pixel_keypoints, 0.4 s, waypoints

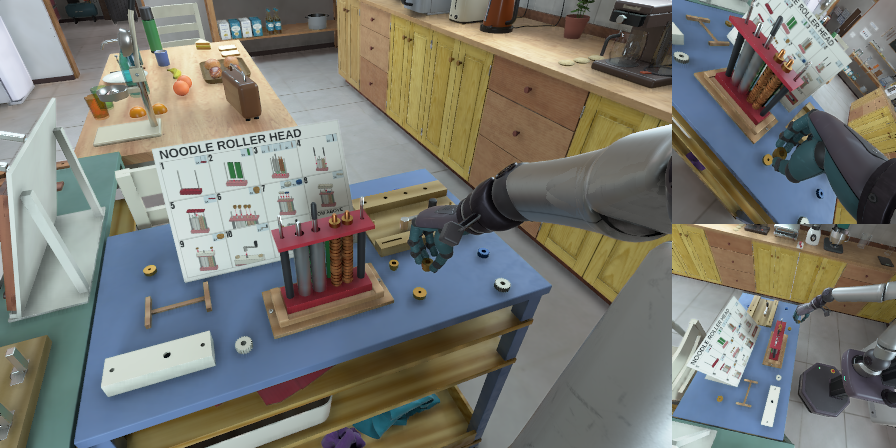R 164 65 713, 0 77 64, -62 -50 60, 14, tips 15 30 124, 22 59 125, 4 59 125, -13 53 122, -27 55 109. Base. Camera 645, -3 -79 -61

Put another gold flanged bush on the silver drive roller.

R546419433545514446537505435t501511497i499494498m500496498r500501500l500501500 B500499500
